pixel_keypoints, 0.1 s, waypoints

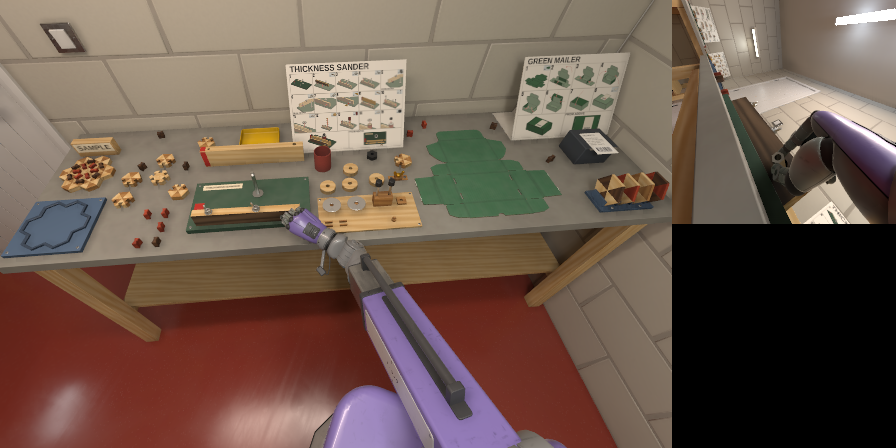R -149 -13 935, -56 -32 77, -64 -42 -64, 0, tips 15 35 122, 16 61 122, 7 32 78, -8 29 70, -16 30 60. Base. Camera 780, 0 -60 -80

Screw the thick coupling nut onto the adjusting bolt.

R453507470452494493447493501t507530485i506473489m500500495r500499494l500501497 B500499500
